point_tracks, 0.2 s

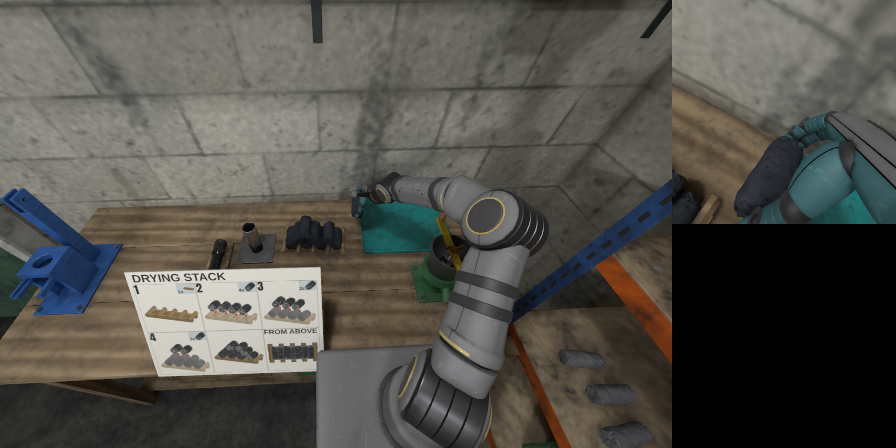R 72 -62 867, -33 60 73, 6 -76 65, 79, tips 14 -7 104, 19 85 104, 3 84 105. Base. Head -3 50. Camera 761, 0 -64 -77
0: (372.7, 177.9, 0.780)
1: (356.7, 215.3, 0.834)
2: (356.8, 194.0, 0.899)
3: (0.014, -0.007, 0.104)
4: (0.019, 0.085, 0.104)
5: (0.003, 0.084, 0.105)
base: (0.000, 0.000, 0.000)
head: (-0.051, 0.872)

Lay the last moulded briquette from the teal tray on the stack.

0: (357.8, 185.7, 0.766)
1: (337.5, 219.9, 0.819)
2: (337.8, 201.1, 0.873)
3: (0.012, 0.008, 0.104)
4: (0.018, 0.066, 0.105)
5: (0.003, 0.066, 0.104)
head: (-0.050, 0.871)
